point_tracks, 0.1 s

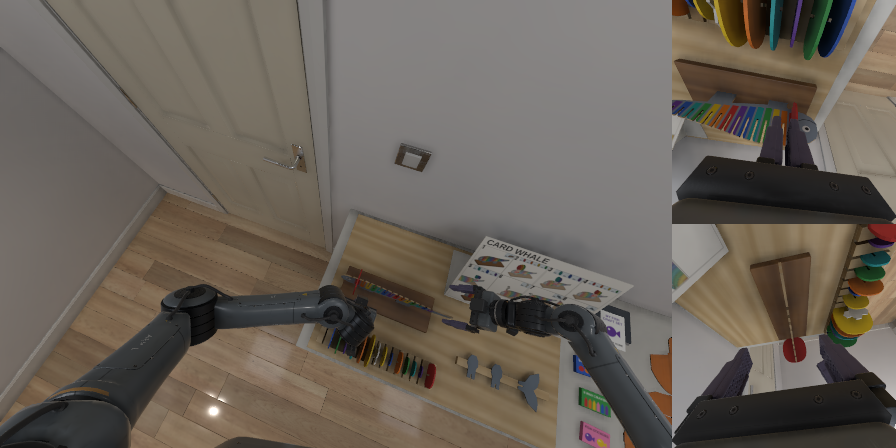R 344 241 786, -57 10 81, -36 86 -36, 94. L 71 251 818, 13 7 99, -93 -34 14, 11. Base. Camera 1040, 0 -39 -92
0: (493.5, 310.9, 0.688)
1: (454.5, 285.9, 0.806)
2: (446.7, 323.0, 0.765)
10: (356.0, 314.4, 0.700)
11: (353.2, 302.1, 0.820)
12: (362.6, 305.9, 0.816)
base: (0.000, 0.000, 0.000)

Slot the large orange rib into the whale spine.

0: (493.5, 310.7, 0.688)
1: (454.5, 285.7, 0.806)
2: (446.7, 322.9, 0.765)
10: (357.6, 336.0, 0.686)
11: (354.5, 320.3, 0.807)
12: (364.0, 324.3, 0.803)
